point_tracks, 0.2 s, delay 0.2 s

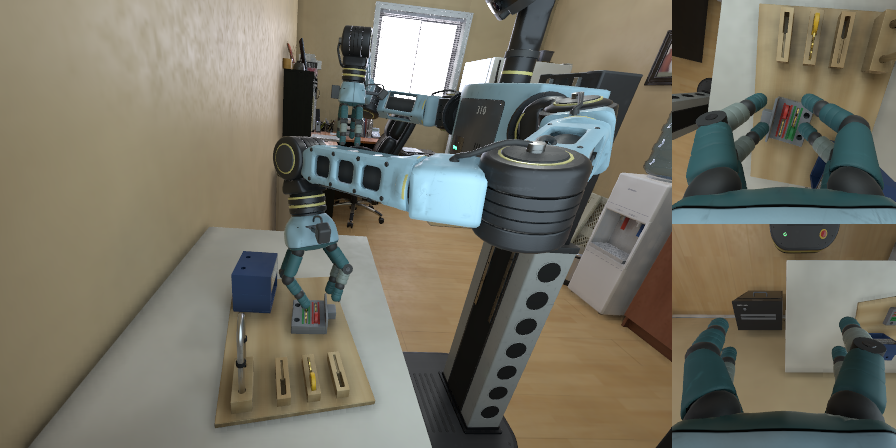R 31 -233 823, -9 91 39, 6 40 -91, 112, tips 19 -66 131, 19 66 131, -19 66 131, -19 -66 131. L -30 115 511, 11 98 14, -95 14 -29, 35, tips 19 26 131, 19 -25 131, -19 -25 131, -19 25 131. Base. Camera 394, 9 -91 -39
0: (351.6, 87.0, 0.775)
1: (344.6, 132.6, 0.883)
2: (349.1, 139.6, 0.762)
3: (0.019, -0.066, 0.131)
4: (0.019, 0.066, 0.131)
5: (-0.019, 0.066, 0.131)
6: (-0.019, -0.066, 0.131)
10: (308.3, 220.8, 0.494)
11: (300.7, 295.5, 0.503)
12: (332.5, 288.6, 0.519)
13: (0.019, 0.026, 0.131)
14: (0.019, -0.025, 0.131)
15: (-0.019, -0.025, 0.131)
16: (-0.019, 0.025, 0.131)
base: (0.000, 0.000, 0.000)

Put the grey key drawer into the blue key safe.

0: (351.9, 86.9, 0.775)
1: (344.8, 132.6, 0.882)
2: (349.3, 139.5, 0.762)
10: (340.0, 225.0, 0.483)
11: (332.2, 297.7, 0.508)
12: (345.2, 280.1, 0.555)
14: (0.019, -0.026, 0.131)
15: (-0.019, -0.026, 0.131)
16: (-0.019, 0.026, 0.131)
